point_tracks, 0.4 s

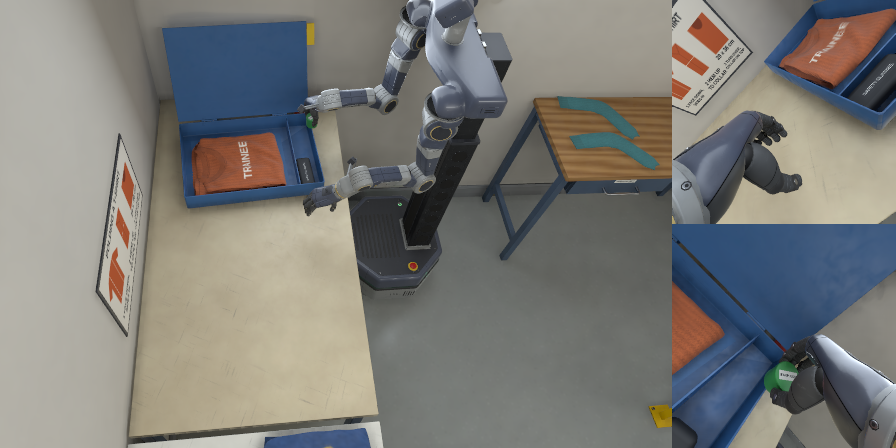R -97 -412 2066, -10 53 84, -41 -79 45, 38, tips 15 23 124, 21 75 126, 4 77 125, -12 71 122, -28 73 109. L -53 -58 1855, -10 53 84, 99 11 5, 63, tips 15 -8 125, 21 -86 126, 4 -85 126, -13 -86 122, -28 -88 109. Base. Camera 2462, 10 -53 -84
0: (312.3, 96.0, 1.965)
1: (313.3, 123.6, 2.053)
2: (307.6, 113.2, 2.079)
3: (0.015, 0.023, 0.124)
4: (0.021, 0.075, 0.126)
5: (0.004, 0.077, 0.125)
6: (-0.012, 0.071, 0.122)
7: (-0.028, 0.073, 0.109)
10: (322.7, 186.4, 1.754)
11: (331.6, 207.8, 1.857)
12: (308.3, 205.3, 1.853)
13: (0.015, -0.008, 0.125)
14: (0.021, -0.086, 0.126)
15: (0.004, -0.085, 0.126)
16: (-0.013, -0.086, 0.122)
17: (-0.028, -0.088, 0.109)
base: (0.000, 0.000, 0.000)

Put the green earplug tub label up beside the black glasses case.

0: (306.4, 103.7, 1.945)
1: (306.3, 130.0, 2.036)
2: (303.4, 121.8, 2.057)
3: (0.016, 0.040, 0.120)
4: (0.020, 0.063, 0.123)
5: (0.004, 0.071, 0.124)
10: (322.8, 186.5, 1.754)
11: (331.7, 207.8, 1.857)
12: (308.4, 205.3, 1.853)
13: (0.015, -0.007, 0.125)
15: (0.004, -0.086, 0.126)
17: (-0.027, -0.088, 0.109)
